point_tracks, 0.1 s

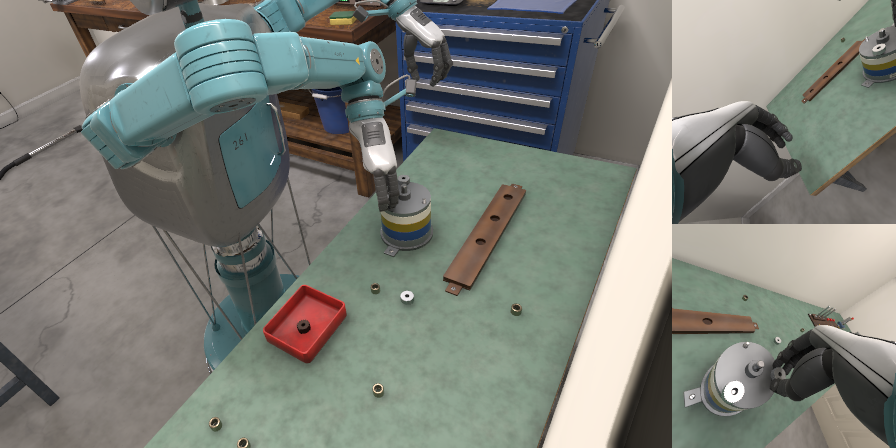R 87 -47 805, 14 74 65, 6 65 -75, 14, tips 13 32 124, 24 61 126, 7 62 125. L 192 -317 991, 14 75 65, -79 -32 53, 30, tips 15 -24 125, 23 -70 126, 6 -69 125. Base. Camera 606, -14 -75 -65
0: (379.0, 136.7, 0.727)
1: (383.1, 190.2, 0.818)
2: (385.8, 202.2, 0.792)
3: (0.013, 0.032, 0.124)
4: (0.024, 0.061, 0.126)
5: (0.007, 0.062, 0.125)
10: (423.7, 18.0, 0.913)
11: (414.2, 74.1, 1.004)
12: (434.8, 77.5, 0.978)
13: (0.015, -0.024, 0.125)
14: (0.023, -0.070, 0.126)
15: (0.006, -0.069, 0.125)
base: (0.000, 0.000, 0.000)

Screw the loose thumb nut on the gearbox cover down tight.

0: (378.9, 136.7, 0.727)
1: (386.6, 192.7, 0.812)
2: (382.3, 199.6, 0.799)
3: (0.016, 0.045, 0.120)
4: (0.023, 0.055, 0.124)
5: (0.006, 0.057, 0.123)
10: (423.6, 17.9, 0.913)
11: (414.0, 74.0, 1.004)
12: (434.8, 77.4, 0.977)
14: (0.023, -0.070, 0.125)
15: (0.006, -0.070, 0.125)
